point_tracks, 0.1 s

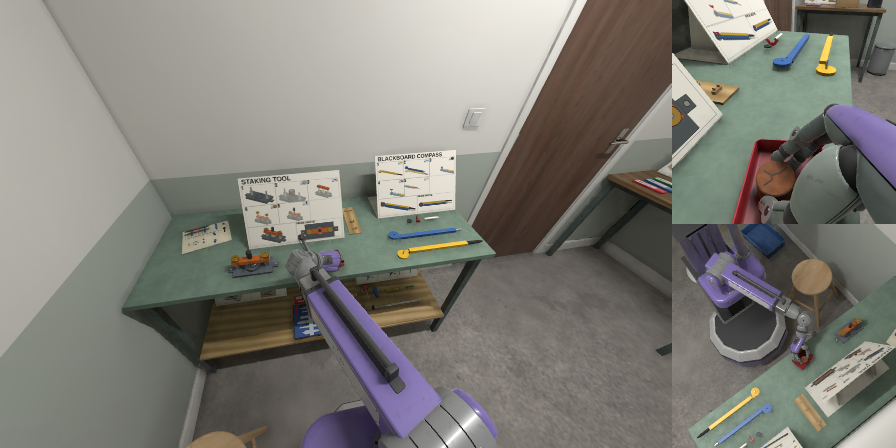R -27 138 941, -9 21 97, 99 -9 11, 31, tips 15 22 122, 24 68 123, 6 69 122, -8 28 64, -17 31 56. Base. Head -10 41. Camera 1544, 0 -76 -66
0: (330.3, 254.7, 0.824)
1: (322.0, 257.7, 0.938)
2: (334.6, 256.3, 0.944)
3: (0.015, 0.022, 0.122)
4: (0.024, 0.068, 0.123)
5: (0.006, 0.069, 0.122)
6: (-0.008, 0.028, 0.064)
7: (-0.017, 0.031, 0.056)
base: (0.000, 0.000, 0.000)
head: (-0.175, 0.715)

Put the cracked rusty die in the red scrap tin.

0: (330.3, 254.7, 0.824)
1: (323.8, 257.5, 0.939)
2: (332.8, 256.5, 0.943)
3: (0.017, 0.032, 0.120)
4: (0.023, 0.062, 0.122)
5: (0.006, 0.065, 0.121)
6: (-0.009, 0.028, 0.063)
7: (-0.017, 0.031, 0.057)
